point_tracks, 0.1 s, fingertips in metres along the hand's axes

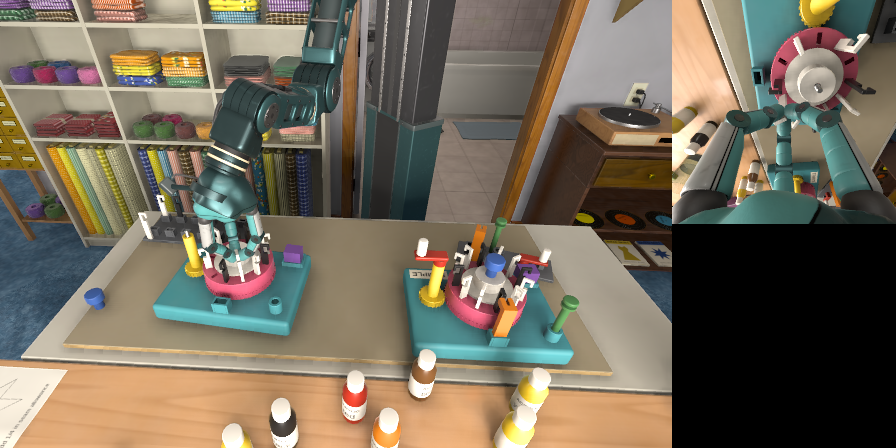R -171 48 620, -1 80 60, 64 -45 62, 1, tips 0 -8 152, 7 4 152, -9 5 152. Base. Camera 559, 0 -80 -59
0: (222.9, 190.8, 0.548)
1: (229.9, 254.1, 0.613)
2: (239.9, 247.9, 0.627)
3 thumb: (0.000, -0.008, 0.152)
4 index: (0.007, 0.004, 0.152)
5 middle: (-0.009, 0.005, 0.152)
base: (0.000, 0.000, 0.000)

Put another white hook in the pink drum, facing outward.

0: (223.3, 191.9, 0.550)
1: (230.5, 254.7, 0.615)
2: (239.9, 248.8, 0.628)
3 thumb: (0.000, 0.000, 0.148)
4 index: (-0.003, -0.001, 0.146)
5 middle: (0.001, -0.001, 0.146)
